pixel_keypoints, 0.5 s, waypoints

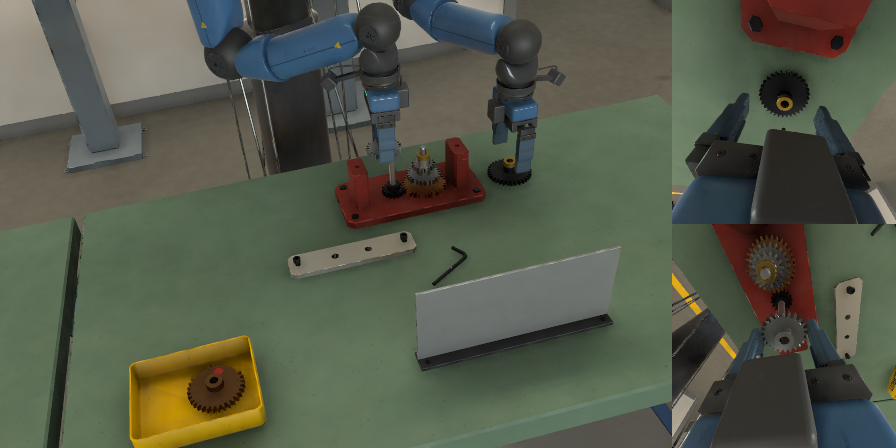R 86 -143 1252, 9 78 62, 11 61 -78, 63. L 335 -139 1325, 10 77 63, -22 -60 77, 94. Base. Camera 807, -10 -77 -63

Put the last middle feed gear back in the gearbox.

R551290502551364499557396505 L677307500 B500500500
